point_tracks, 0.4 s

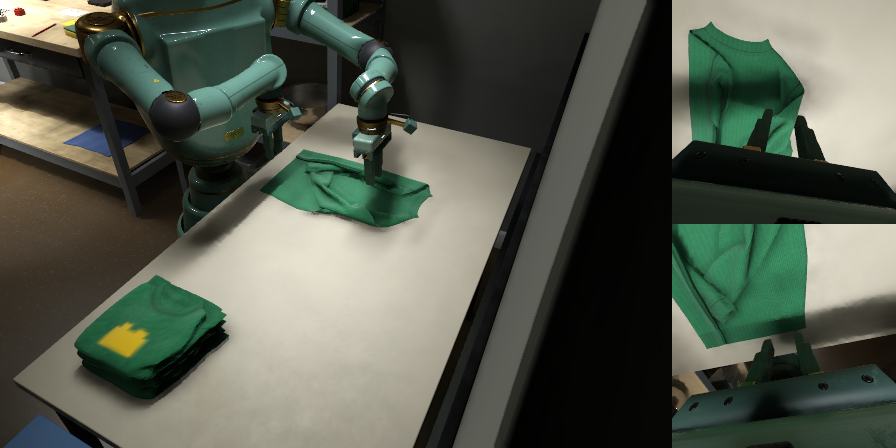R -162 -192 1260, -1 77 63, -46 56 -69, 30. L 91 -115 1149, 7 80 59, -46 55 -69, 32. Base. Camera 763, 1 -77 -63
0: (269.5, 107.4, 1.184)
1: (278.2, 145.5, 1.277)
2: (267.8, 154.2, 1.243)
10: (371.7, 128.6, 1.077)
11: (368.4, 180.1, 1.131)
12: (377.3, 169.5, 1.167)
base: (0.000, 0.000, 0.000)

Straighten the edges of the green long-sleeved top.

0: (263.5, 120.5, 1.192)
1: (272.6, 157.4, 1.285)
2: (262.1, 166.4, 1.251)
10: (372.4, 144.8, 1.078)
11: (367.7, 195.2, 1.133)
12: (376.6, 184.2, 1.169)
